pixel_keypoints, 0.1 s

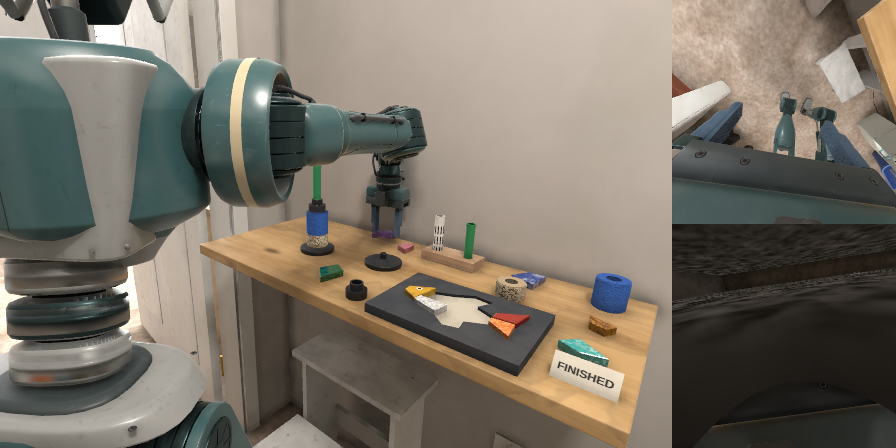R 138 17 1079, -1 96 29, 81 18 -56, 56. L -506 -61 847, -1 96 28, 100 2 -4, 110. Base. Camera 357, 1 -96 -28

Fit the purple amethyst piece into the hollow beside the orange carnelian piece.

R554434478541496480562503478 L259373500 B500500500
